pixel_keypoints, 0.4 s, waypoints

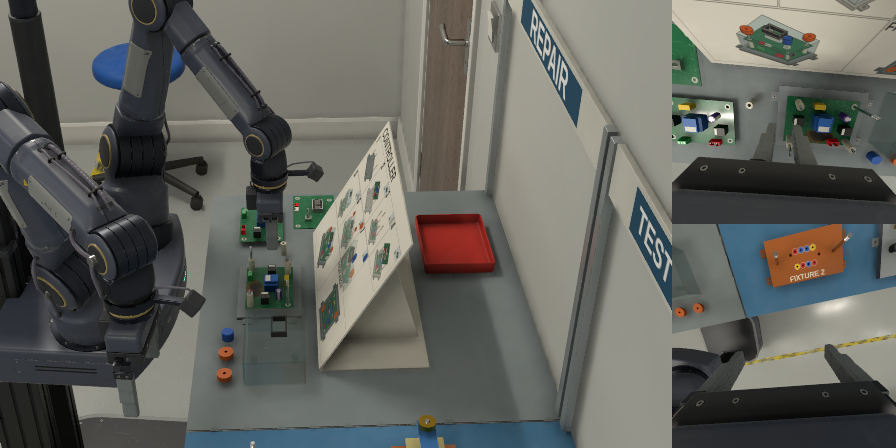R -272 215 1367, 0 83 55, -7 55 -83, 110. L -123 29 1895, 0 83 55, 4 55 -83, 22. Base. Camera 2002, 0 -83 -55

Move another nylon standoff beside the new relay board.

R297627500317682500295778500 L410496445414588446414567447 B500500500
